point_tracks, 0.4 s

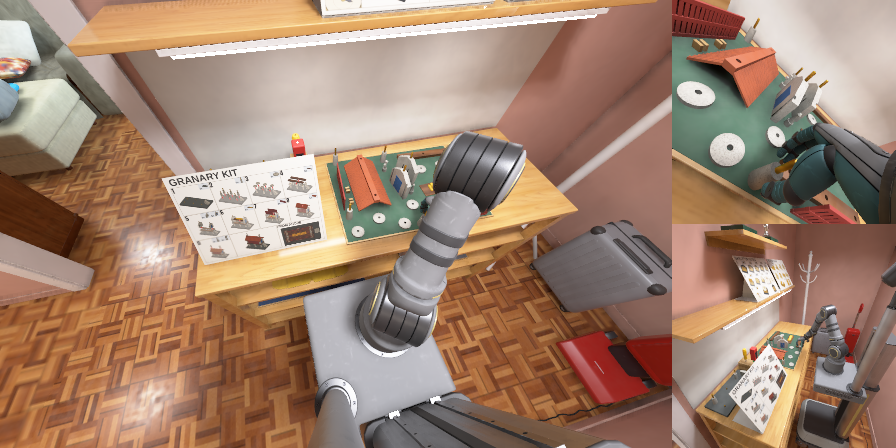R 314 -29 790, 0 53 85, -2 -85 53, 35, tips 12 15 105, 18 63 105, 4 63 105. Base. Head -15 58. Camera 716, 0 -53 -85
0: (437.2, 192.7, 0.688)
1: (425.8, 221.3, 0.775)
2: (422.3, 208.3, 0.804)
3: (0.012, 0.015, 0.105)
4: (0.018, 0.063, 0.105)
5: (0.004, 0.063, 0.105)
base: (0.000, 0.000, 0.000)
head: (-0.261, 1.011)

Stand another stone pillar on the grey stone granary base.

0: (436.4, 194.1, 0.693)
1: (425.3, 222.3, 0.780)
2: (421.8, 209.4, 0.809)
3: (0.013, 0.015, 0.105)
